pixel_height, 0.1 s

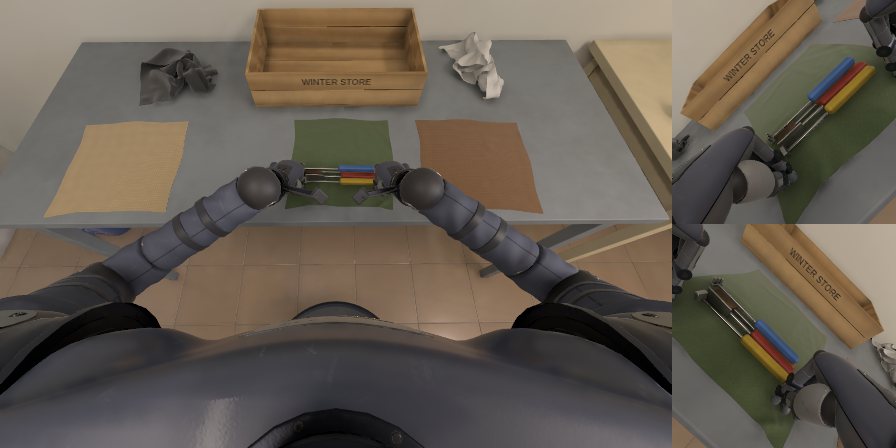R 113 580 344, 0 100 3, -17 -3 98, 0, tips 15 60 119, 23 51 126, 5 48 126, -13 48 121, -28 50 109. L -98 580 347, 0 100 3, -19 3 -98, 0, tips 13 -50 123, 22 -50 125, 2 -48 125, -12 -47 122, -27 -49 109. Base. Head 0 66. Camera 598, 0 91 41, 100 0 0

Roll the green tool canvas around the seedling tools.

R381191025501503500500t501485504i499498499m499503499r501504500l500504500 L296190026500498500500t502505501i499500500m501498500r500495500l499495500 B500500500
